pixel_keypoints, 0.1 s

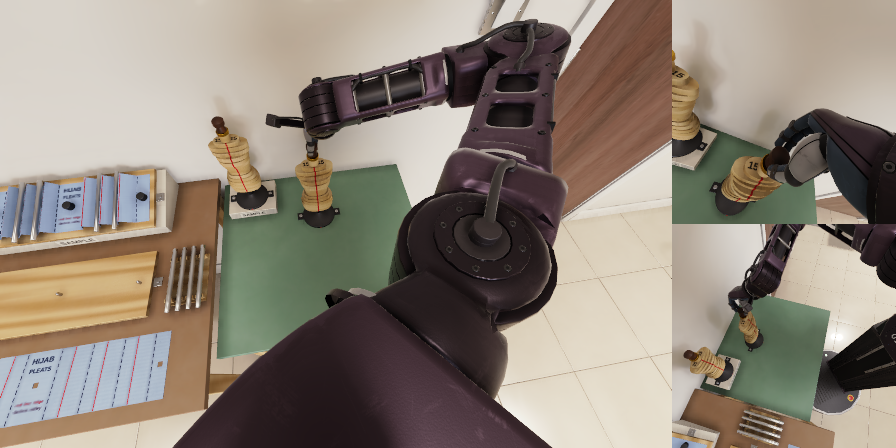R -55 -177 607, -17 47 87, 7 -87 48, 23, tips 12 20 105, 20 54 105, 5 55 105, -8 35 48, -18 34 44. Base. Head -49 61. Camera 737, 0 -49 -87

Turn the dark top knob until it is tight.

R479309506477394499473370504t500497499i500506500m500506500r500500501l500500500 B500500500 E501500
